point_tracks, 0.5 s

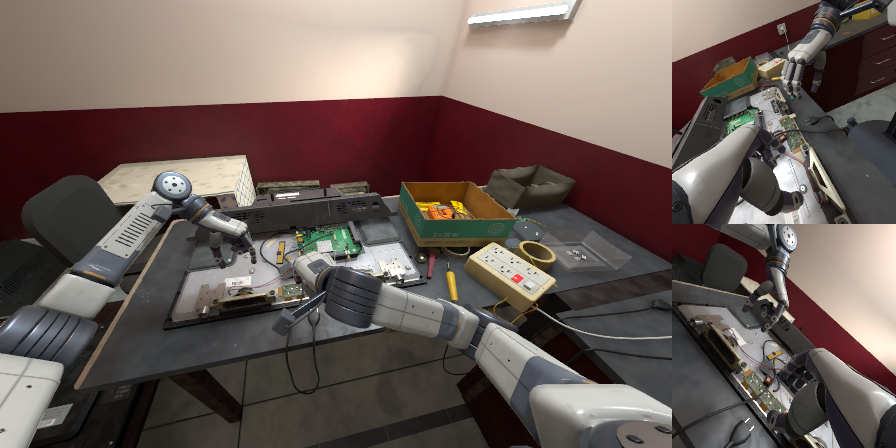R -68 145 521, -15 59 80, -50 -74 45, 46, tips 15 16 124, 21 77 125, 4 78 126, -12 78 122, -27 80 109. L -255 97 583, 7 93 36, -98 14 -16, 40, tips 15 -10 125, 16 -86 127, 6 -44 85, -10 -38 72, -21 -38 62. Base. Camera 582, 0 -78 -63
0: (308.4, 262.4, 0.426)
1: (312.0, 298.1, 0.506)
2: (299.5, 273.4, 0.536)
3: (0.015, 0.016, 0.124)
4: (0.021, 0.077, 0.125)
5: (0.004, 0.078, 0.126)
6: (-0.012, 0.078, 0.122)
7: (-0.027, 0.080, 0.109)
10: (225.4, 216.9, 0.540)
11: (224.7, 262.1, 0.578)
12: (248.9, 258.3, 0.588)
13: (0.015, -0.010, 0.125)
14: (0.016, -0.086, 0.127)
15: (0.006, -0.044, 0.085)
16: (-0.010, -0.038, 0.072)
17: (-0.021, -0.038, 0.062)
base: (0.000, 0.000, 0.000)

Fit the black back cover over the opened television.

0: (308.4, 262.4, 0.426)
1: (312.0, 298.2, 0.506)
2: (299.5, 273.4, 0.536)
3: (0.015, 0.017, 0.124)
4: (0.021, 0.078, 0.125)
10: (225.4, 216.9, 0.540)
11: (213.2, 264.0, 0.574)
12: (259.9, 256.5, 0.593)
13: (0.015, 0.012, 0.123)
14: (0.021, -0.106, 0.125)
15: (0.004, -0.107, 0.125)
16: (-0.012, -0.106, 0.122)
17: (-0.027, -0.098, 0.105)
